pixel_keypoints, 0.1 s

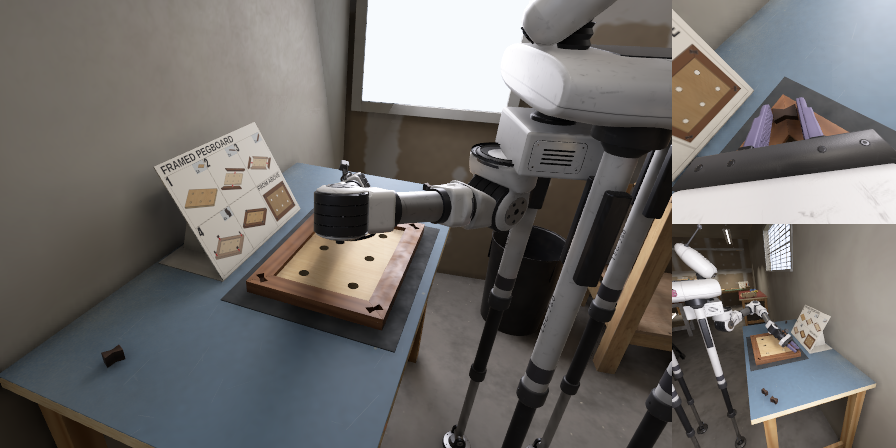R -25 -62 1282, -35 13 93, 91 -17 37, 35. Base. Camera 1407, 3 -88 -48

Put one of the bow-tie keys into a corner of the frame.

R505457500480471498501466503
